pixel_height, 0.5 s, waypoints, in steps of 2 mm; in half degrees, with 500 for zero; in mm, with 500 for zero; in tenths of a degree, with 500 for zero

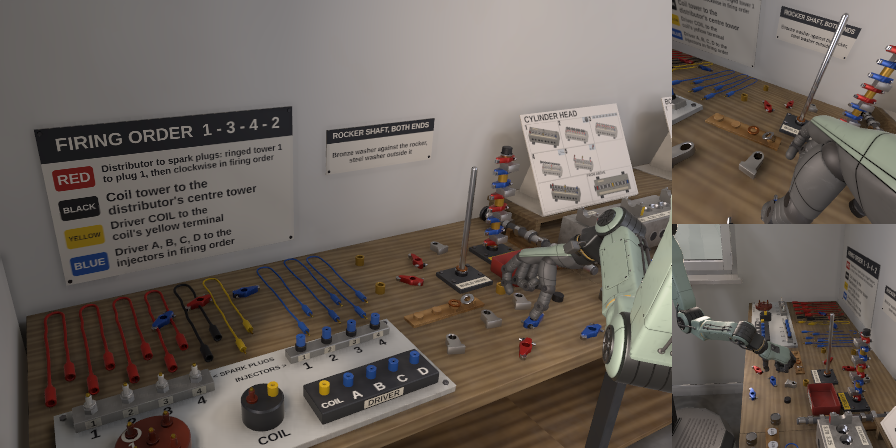R 417 648 1039, -30 94 -14, -43 -1 90, 44, tips 20 9 149, 21 91 135, 8 52 90, -13 48 80. Base. Camera 1501, 1 41 91, 100 -2 0

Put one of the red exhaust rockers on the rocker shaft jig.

R537324423499488501478t502516483i501493495m500500500r500500500
